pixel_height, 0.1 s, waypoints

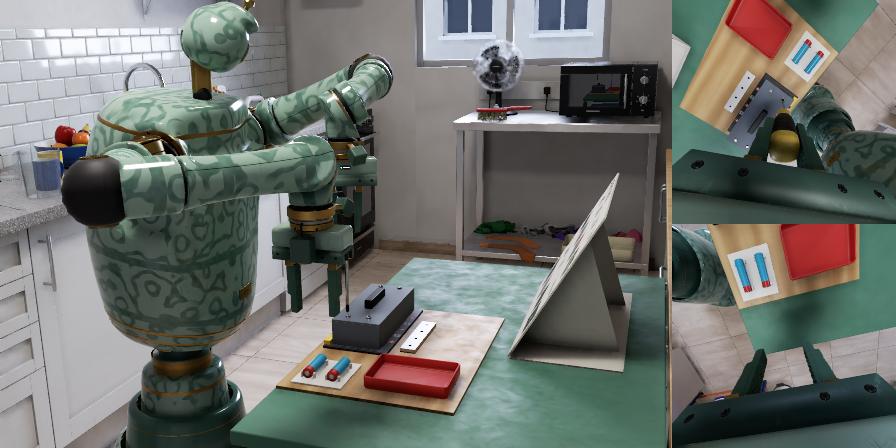R -43 391 1094, 0 100 1, 92 0 -38, 50. L 7 334 1348, -1 100 -6, -100 -1 -3, 29. Base. Camera 568, -1 24 97, 100 3 0

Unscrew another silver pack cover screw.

R315304177501500500500 L345225234499609498490 B500500500
